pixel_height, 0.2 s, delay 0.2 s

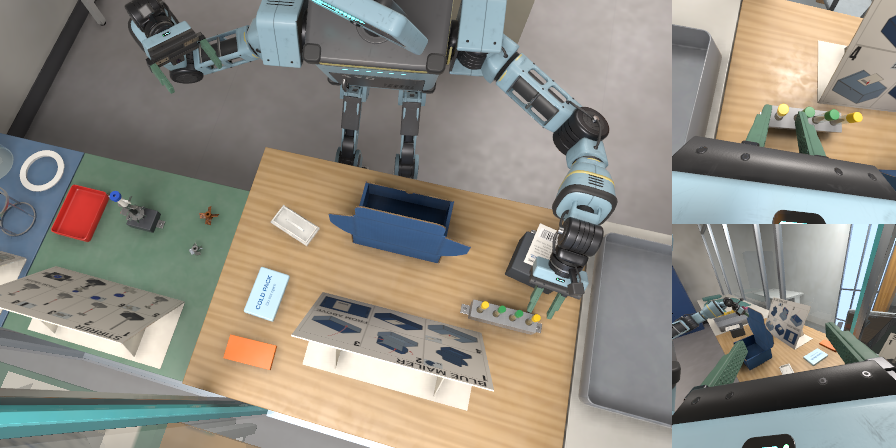R -382 928 688, 59 7 -80, -79 -15 -60, 110. L 390 1211 206, -23 77 -60, -93 0 36, 34. Base. Camera 1337, -7 94 33, 100 7 0

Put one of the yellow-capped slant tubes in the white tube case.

R193073408 L536316102
